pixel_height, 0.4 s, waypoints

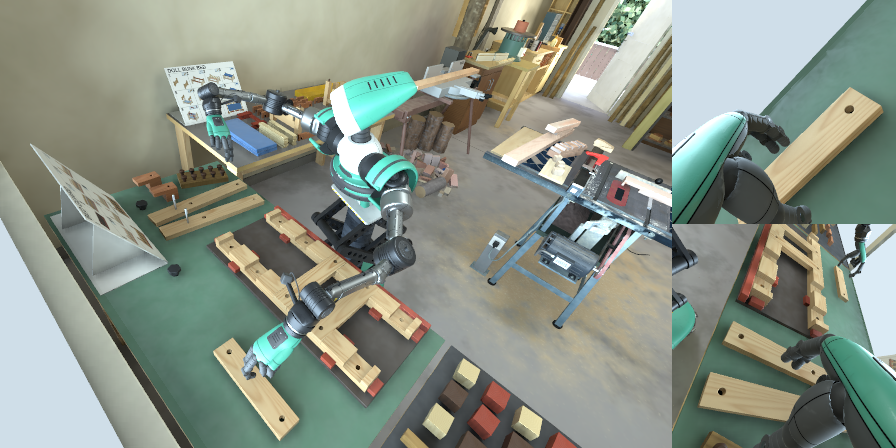R -332 682 1143, 0 100 -1, 53 -1 -85, 93, tips 15 -7 124, 24 101 126, 6 101 125, -10 40 66, -21 39 60. L -39 772 365, 0 100 -1, 82 0 58, 68, tips 15 -5 124, 24 -88 125, 6 -88 125, -10 -40 66, -22 -39 59. Base. Camera 849, 11 65 75, 99 -16 0

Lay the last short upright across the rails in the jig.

R224151167500500500499t500500500i500499500m500500500r500500500l500500500 L253372075498479500499t500500500i500500500m500499500r500500500l500500500 B500500500
